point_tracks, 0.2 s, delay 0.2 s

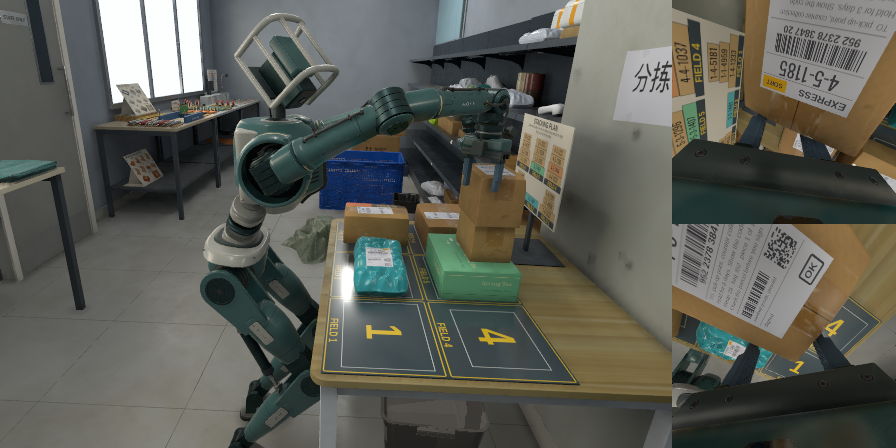R 377 -104 1142, -5 95 31, 67 27 -69, 72. L 452 -157 1314, 35 87 34, -94 32 14, 44. Base. Camera 1307, 3 -94 -34
0: (486.9, 136.6, 1.105)
1: (463.9, 179.6, 1.174)
2: (495.7, 186.7, 1.110)
10: (475.6, 133.3, 1.274)
11: (474.8, 174.5, 1.319)
12: (495.6, 167.3, 1.310)
base: (0.000, 0.000, 0.000)

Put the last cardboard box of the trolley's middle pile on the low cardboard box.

0: (484.2, 135.1, 1.090)
1: (461.0, 178.6, 1.159)
2: (493.0, 185.9, 1.097)
10: (475.1, 130.8, 1.286)
11: (474.1, 171.7, 1.331)
12: (494.7, 164.7, 1.323)
